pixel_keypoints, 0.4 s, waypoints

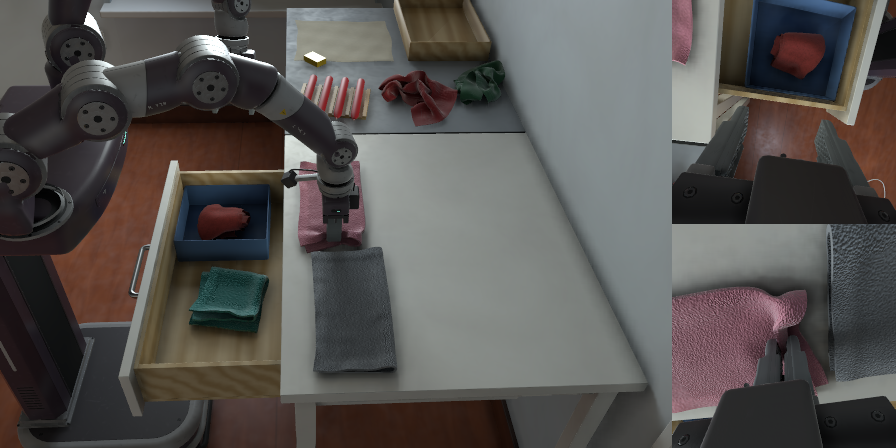R -5 18 1256, -3 71 71, 5 71 -70, 8. L -227 -259 1377, -5 89 44, -100 -3 -6, 69. Base. Camera 1015, 2 -74 -67

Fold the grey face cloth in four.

R498445504496504502496516506 L396243500377323500417326500 B500500500
